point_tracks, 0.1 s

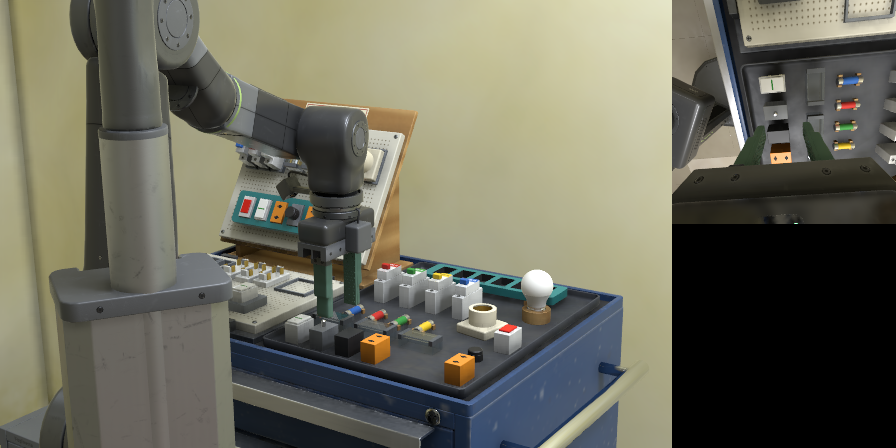R 3 103 1443, 2 96 27, 59 -23 77, 50. Base. Camera 547, -2 -96 -26
0: (335.8, 213.6, 1.411)
1: (321.8, 308.0, 1.416)
2: (352.7, 293.2, 1.470)
base: (0.000, 0.000, 0.000)

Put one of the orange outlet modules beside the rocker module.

0: (366.1, 221.3, 1.380)
1: (352.2, 317.8, 1.385)
2: (382.7, 302.4, 1.438)
